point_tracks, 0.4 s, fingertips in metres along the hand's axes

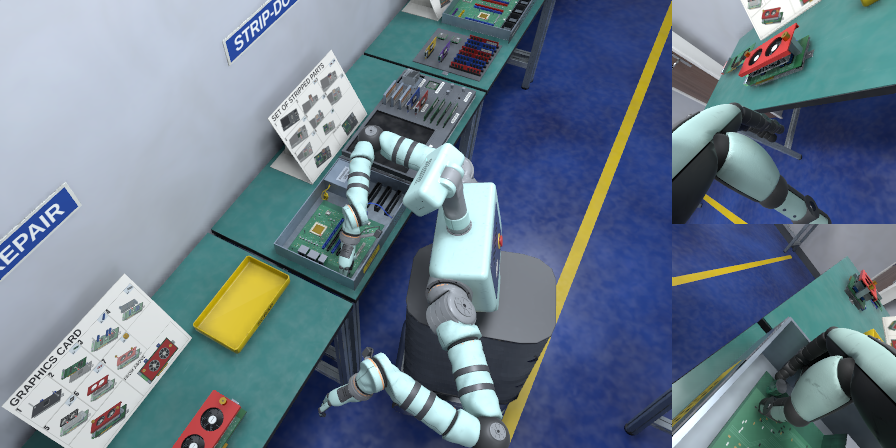R 40 154 1732, 7 58 81, -43 75 -50, 11, tips 12 22 105, 12 56 106, 5 36 59. L 13 466 1396, 6 59 80, 96 -27 12, 81, tips 13 10 103, 18 -89 104, 3 -90 105. Base. Camera 1511, -6 -59 -80
0: (345.5, 250.7, 1.635)
1: (349.5, 267.1, 1.740)
2: (345.4, 274.9, 1.724)
3 thumb: (0.012, 0.022, 0.105)
4 index: (0.012, 0.056, 0.106)
5 middle: (0.005, 0.036, 0.059)
10: (337.3, 387.5, 1.300)
11: (358.7, 397.8, 1.402)
12: (321.4, 409.7, 1.390)
13 thumb: (0.013, 0.010, 0.103)
14 index: (0.018, -0.089, 0.104)
15 middle: (0.003, -0.090, 0.105)
base: (0.000, 0.000, 0.000)

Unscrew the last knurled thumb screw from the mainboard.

0: (345.8, 250.4, 1.634)
1: (352.3, 269.5, 1.733)
2: (342.9, 272.6, 1.728)
3 thumb: (0.013, 0.021, 0.105)
4 index: (0.013, 0.057, 0.106)
5 middle: (0.005, 0.036, 0.062)
10: (337.1, 387.5, 1.300)
11: (358.5, 397.8, 1.402)
12: (321.3, 409.8, 1.390)
base: (0.000, 0.000, -0.001)
